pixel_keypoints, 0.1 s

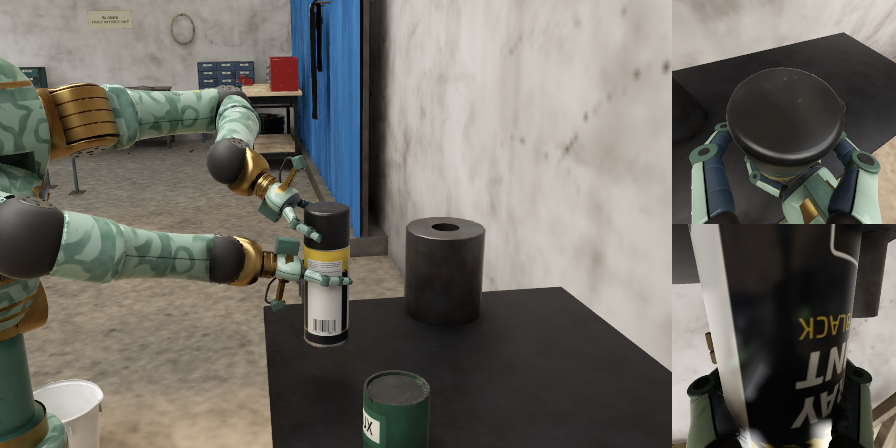R 6 70 885, 95 13 30, -25 -27 93, 45, tips 0 -30 95, 0 26 96. L -13 7 859, 81 57 -17, -38 27 -89, 58, tips 0 35 96, 0 -34 97. Camera 478, -1 -96 -28

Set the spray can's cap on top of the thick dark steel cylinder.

R421557501508581509499562494t500529493i500459477 L422432499480514507498494492t500465490i500549477
